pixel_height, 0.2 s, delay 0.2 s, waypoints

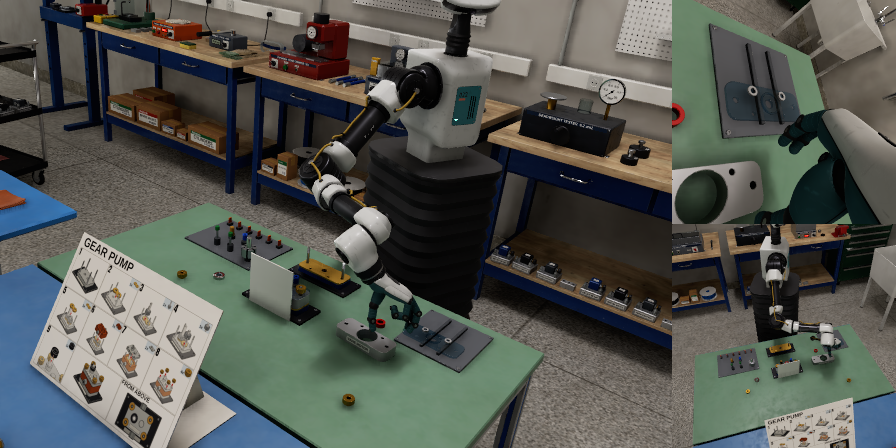R 204 826 1230, 3 98 -20, 98 1 18, 70, tips 15 4 124, 24 90 125, 6 89 126, -10 40 66, -22 39 59. Base. Camera 905, 4 43 90, 100 -9 0

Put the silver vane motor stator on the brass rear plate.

R368326053496431496501t500500500i500500500m500500500r500500500l500500499 B500500500
